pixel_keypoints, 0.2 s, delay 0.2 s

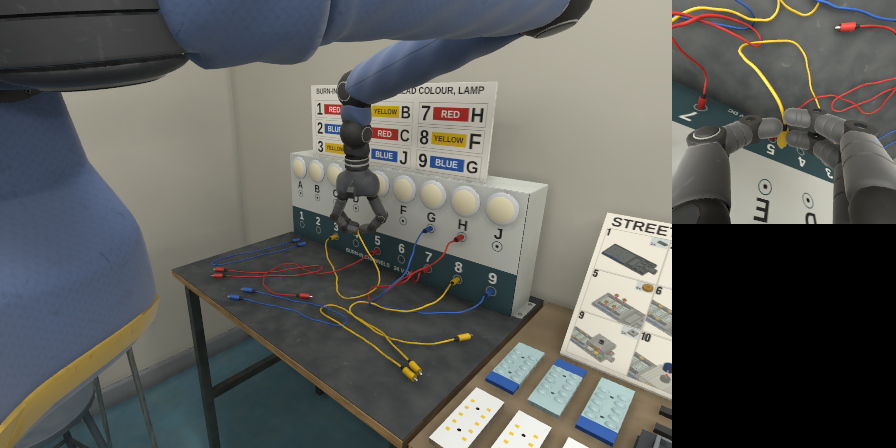R 62 20 1041, 6 89 45, -95 -9 31, 1, tips 0 -13 158, 15 8 158, -15 13 160. Base. Camera 511, -1 -94 -33

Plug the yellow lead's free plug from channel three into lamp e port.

R522431552527493545523491547t500511493i500494497m500488494 B500500500
